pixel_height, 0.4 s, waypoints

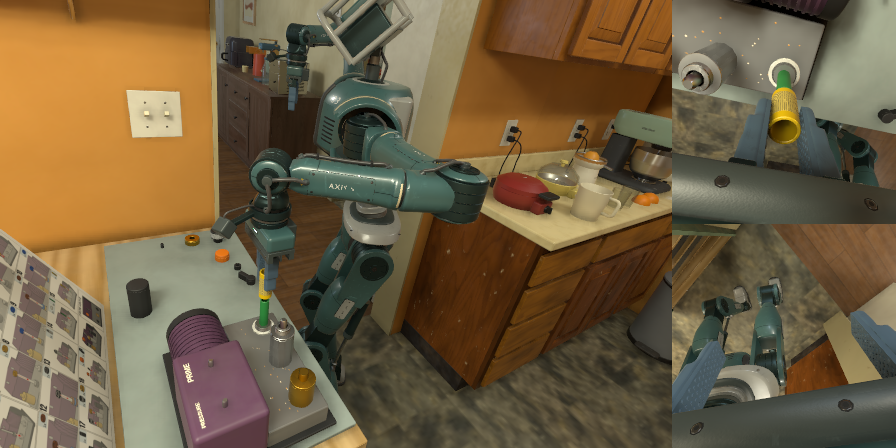R -114 258 1309, 0 100 0, -2 0 100, 110. L -72 424 548, 0 100 0, -51 0 86, 23. Base. Camera 604, 6 47 88, 99 -13 0

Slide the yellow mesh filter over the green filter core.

R292102346500500500500 L265287159500501500495 B500500500
